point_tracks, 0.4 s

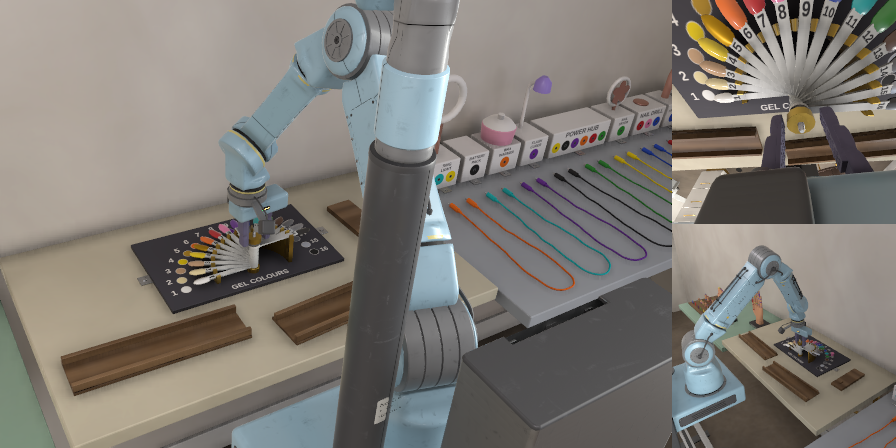R -165 27 1355, -8 82 56, 77 -30 56, 36. Base. Camera 1679, 8 -83 -56
0: (246.7, 181.8, 1.287)
1: (232.6, 242.3, 1.339)
2: (258.2, 232.7, 1.371)
base: (0.000, 0.000, 0.000)

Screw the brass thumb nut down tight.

0: (254.5, 183.7, 1.283)
1: (251.5, 248.6, 1.327)
2: (253.9, 230.7, 1.374)
